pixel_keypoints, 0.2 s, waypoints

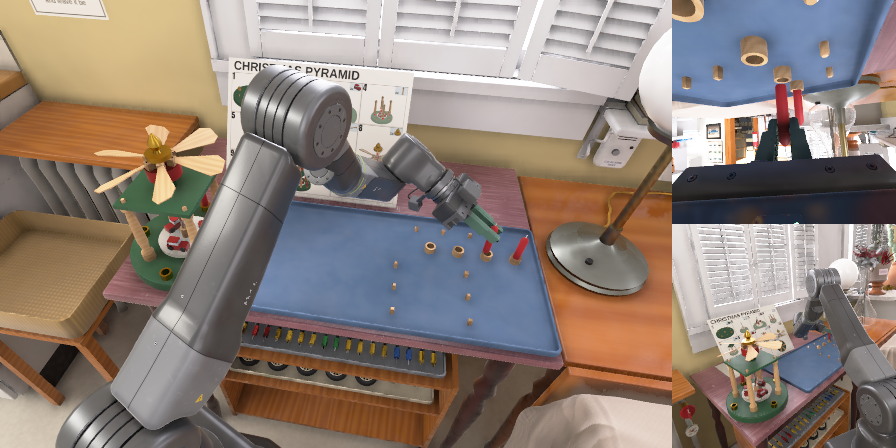R 308 18 787, 75 66 3, 51 -60 62, 13. Base. Camera 643, 1 -71 -70

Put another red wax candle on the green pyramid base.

R591449466636516475639502472 B500500500
